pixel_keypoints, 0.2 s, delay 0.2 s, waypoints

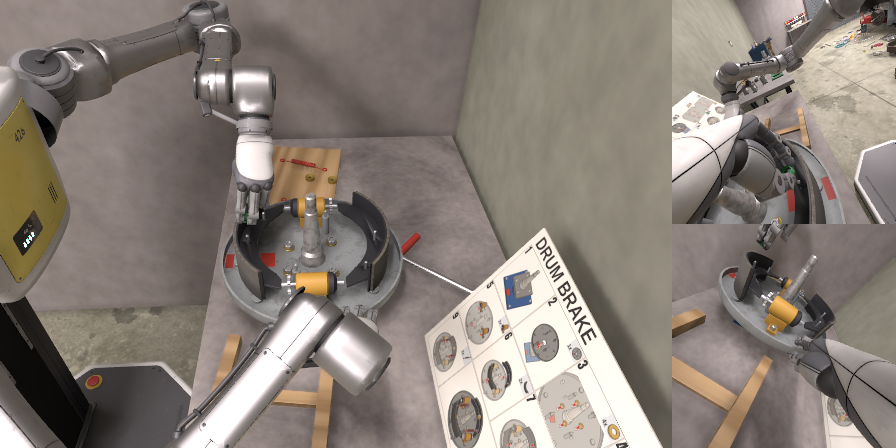R 19 242 830, 0 75 66, 11 -65 75, 39, tips 31 105 101, 29 155 105, 5 166 110, -19 156 105. L -172 -21 949, -16 77 62, -23 -64 74, 8, tips 17 -38 134, 26 -62 135, 6 -62 135, -11 -47 60. Base. Camera 804, 0 -76 -65

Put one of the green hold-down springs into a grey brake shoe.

R512650502509738504512696499t500500500i500500500m499495505r500500501 L414426526410498521412508527t499490497i499506498m500503499r500500500 B500500500
